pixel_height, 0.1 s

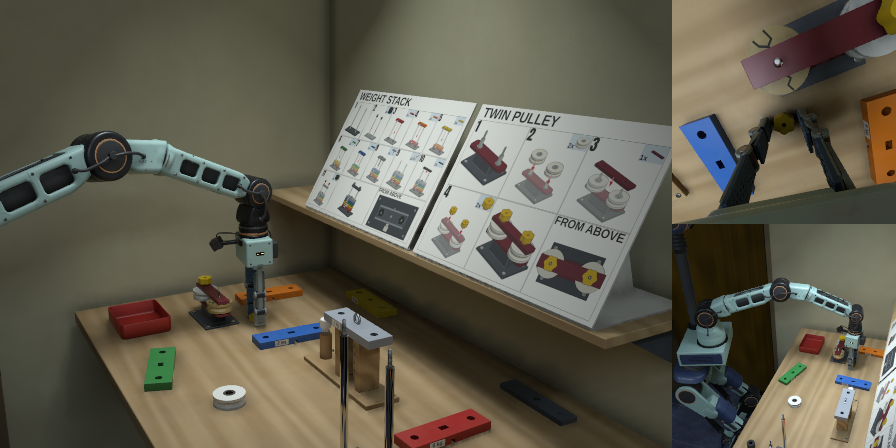R -182 604 1558, 0 100 0, -38 0 92, 43. Camera 628, 0 25 97, 100 0 0

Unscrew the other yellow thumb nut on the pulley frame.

R255311025500501500503
